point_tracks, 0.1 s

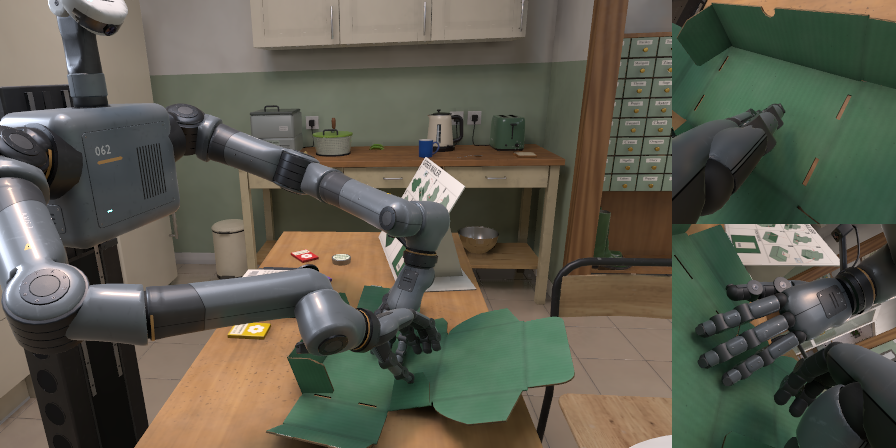R 132 232 816, 58 76 29, 45 -59 67, 44, tips 18 17 123, 26 78 125, 6 78 125, -15 78 121. L 153 205 966, 32 79 53, 63 -59 51, 28, tips 58 -103 74, 33 -143 96, 6 -153 102, -22 -141 101. Base. Camera 522, -3 -95 -30
0: (373.5, 309.4, 0.782)
1: (406.4, 374.9, 0.795)
2: (419.2, 345.1, 0.838)
3: (0.018, 0.017, 0.123)
4: (0.026, 0.078, 0.125)
5: (0.006, 0.078, 0.125)
6: (-0.015, 0.078, 0.121)
10: (396.0, 281.7, 0.903)
11: (417.4, 316.7, 0.979)
12: (404.3, 333.4, 0.954)
13: (0.058, -0.103, 0.074)
14: (0.033, -0.143, 0.096)
15: (0.006, -0.153, 0.102)
16: (-0.022, -0.141, 0.101)
base: (0.000, 0.000, 0.000)

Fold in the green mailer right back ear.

0: (376.2, 310.5, 0.779)
1: (409.3, 375.9, 0.792)
2: (421.8, 346.6, 0.834)
3: (0.017, 0.017, 0.123)
6: (-0.016, 0.077, 0.121)
10: (396.4, 290.6, 0.906)
11: (417.0, 322.8, 0.984)
12: (408.3, 335.4, 0.968)
13: (0.059, -0.103, 0.074)
15: (0.006, -0.133, 0.119)
16: (-0.022, -0.144, 0.097)
